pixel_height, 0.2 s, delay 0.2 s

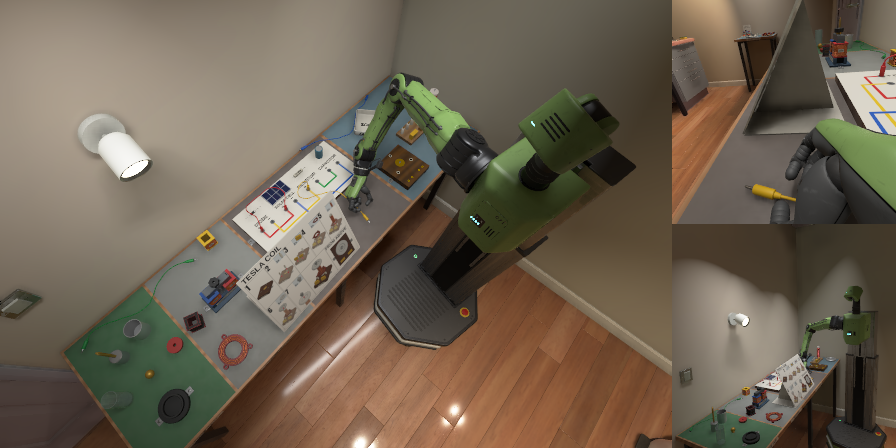R 123 1212 653, 40 79 -47, -79 3 -61, 14, tips 18 26 106, 17 67 108, 7 43 74, -10 41 66. Base. Camera 1238, 1 90 44, 100 -1 0

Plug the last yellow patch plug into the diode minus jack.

R364214011508507506500t500501500i500501499m500500500r500500500 B500500500
